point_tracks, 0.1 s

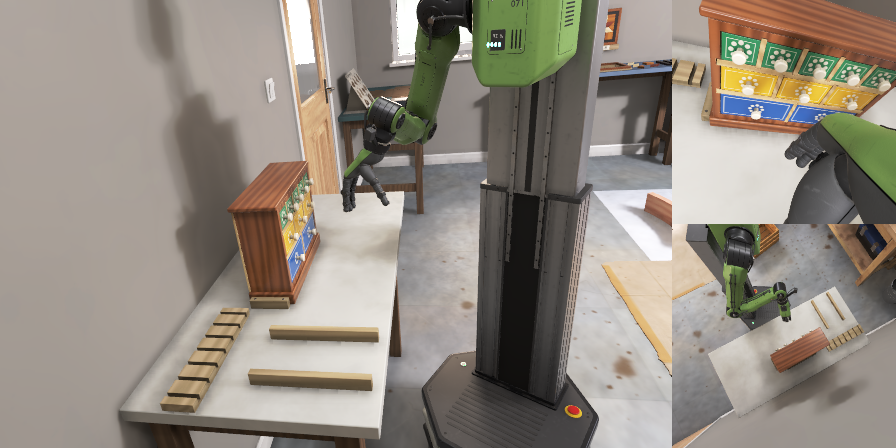R 73 -49 1114, 23 96 13, -76 10 64, 96, tips 16 -12 123, 21 106 124, 3 107 125, -13 107 122. Base. Camera 663, -11 -90 -42
0: (353.4, 155.7, 1.099)
1: (383.9, 200.1, 1.077)
2: (346.4, 206.1, 1.152)
3: (0.016, -0.012, 0.123)
4: (0.021, 0.106, 0.124)
5: (0.003, 0.107, 0.125)
6: (-0.013, 0.107, 0.122)
base: (0.000, 0.000, 0.000)

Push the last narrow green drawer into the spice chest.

0: (354.7, 155.5, 1.099)
1: (384.4, 200.0, 1.072)
2: (348.2, 206.1, 1.151)
3: (0.016, -0.012, 0.124)
5: (0.004, 0.107, 0.125)
6: (-0.013, 0.106, 0.122)
